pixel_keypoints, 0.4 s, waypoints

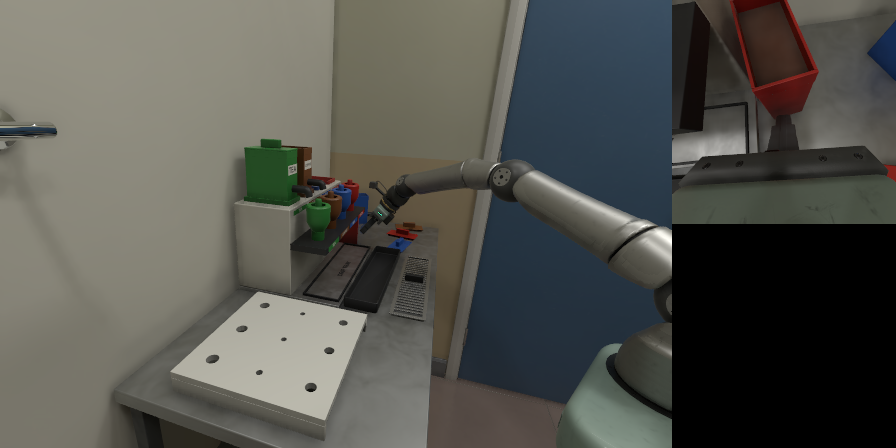R 102 21 1173, -60 66 44, 34 -29 89, 0. Base. Camera 437, 3 -95 -31

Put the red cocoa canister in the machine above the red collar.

R559457503531488492533487493 B500500500
